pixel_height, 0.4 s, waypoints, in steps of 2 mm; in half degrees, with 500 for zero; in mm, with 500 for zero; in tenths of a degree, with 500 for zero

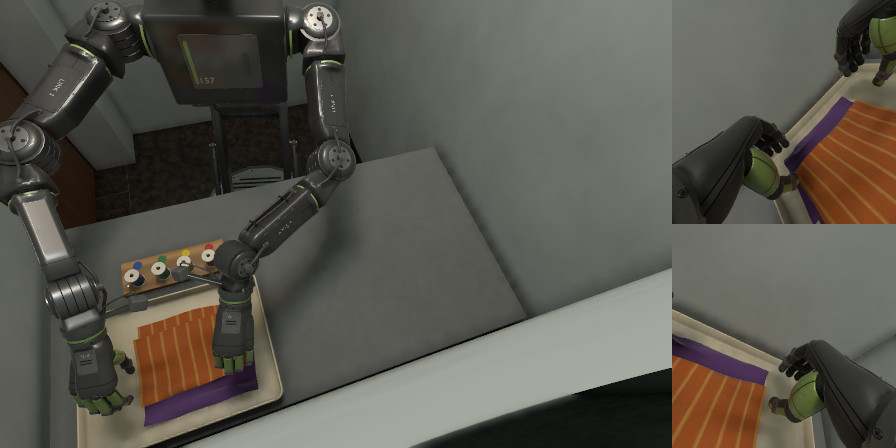R -346 808 31, 10 98 -16, 15 -18 -97, 40, tips 15 19 125, 21 74 126, 4 74 126, -12 75 122, -27 77 109. L -157 809 101, -6 99 -16, -1 16 99, 40, tips 15 -19 124, 21 -75 125, 4 -74 125, -13 -75 121, -28 -77 109. Base. Camera 1703, 8 89 45, 100 -9 0

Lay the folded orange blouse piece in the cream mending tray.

R119343474501500500500i500500500l500500500 L224311472500500500501t500500500i500501501m500500499l499501501 B500500500
